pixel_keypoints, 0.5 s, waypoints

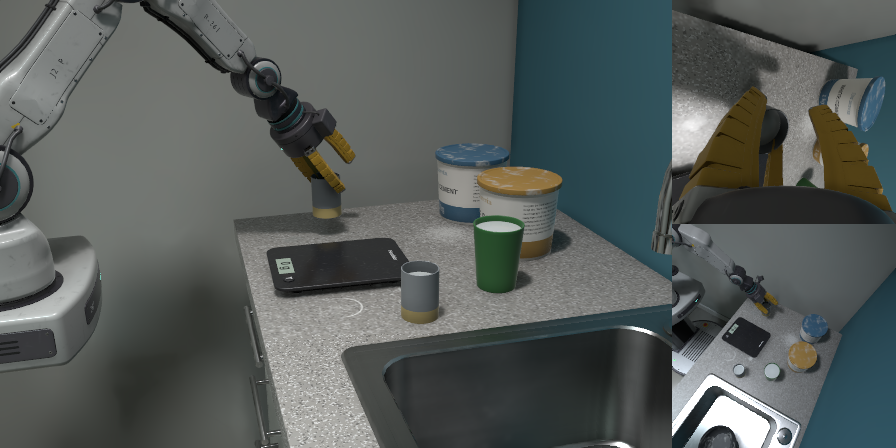R 0 -88 1327, 52 60 60, 61 -76 22, 59. Camera 477, -3 -94 -34

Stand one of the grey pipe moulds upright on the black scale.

R487371444515463443541423435
